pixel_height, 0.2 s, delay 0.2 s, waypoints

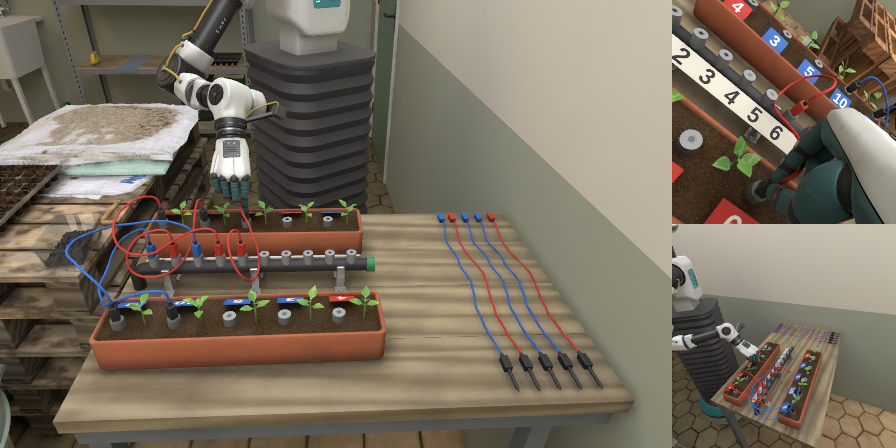R -187 473 820, 0 100 -1, 14 -1 -99, 0, tips 15 38 123, 16 53 125, 7 45 64, -10 42 57, -22 41 52. Base. Camera 586, 1 53 85, 100 -1 0

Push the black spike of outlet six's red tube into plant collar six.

R243206107502500500507t500492501i499511501m500499508r500500504l501498506 B501500500
